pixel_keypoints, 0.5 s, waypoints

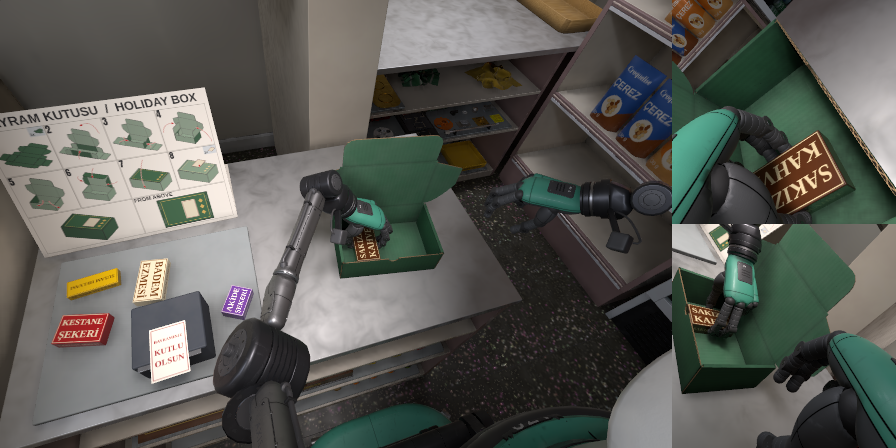R 336 -10 684, -30 43 85, -80 -60 2, 46, tips 15 17 124, 24 77 126, 6 77 125, -10 40 66, -21 39 60. L 68 44 802, -5 58 81, -99 10 -13, 50, tips 15 -14 124, 24 -79 125, 6 -79 125, -10 -42 56, -22 -42 51. Base. Camera 696, 5 -58 -81

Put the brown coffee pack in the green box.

R716445500679507500651476500t500500500i500499500m500500500r500501499l500500500 L535480500511529499544524500t500506500i500495500m500494500r500500501l501500500 B500500500
